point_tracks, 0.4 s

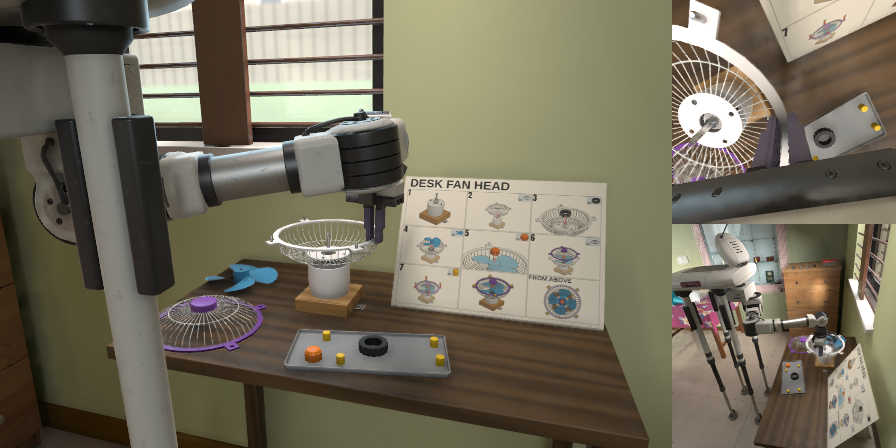R 81 26 1062, 1 96 27, 87 12 -48, 10. Base. Camera 1234, -2 -97 -26
0: (373.9, 178.8, 1.031)
1: (367.1, 234.5, 1.070)
2: (380.0, 236.4, 1.055)
base: (0.000, 0.000, 0.000)

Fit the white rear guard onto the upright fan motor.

0: (374.2, 183.9, 1.032)
1: (369.2, 239.6, 1.069)
2: (377.9, 241.0, 1.059)
